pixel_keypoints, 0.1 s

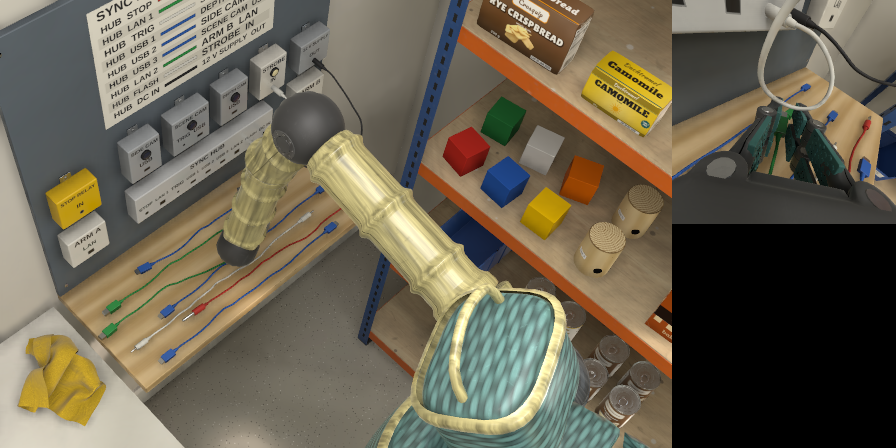R -169 -64 1997, 14 -47 87, 97 22 -3, 16. Base. Camera 1696, 11 -56 -82

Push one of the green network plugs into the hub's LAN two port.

R413494492412455491421456493 B500500500
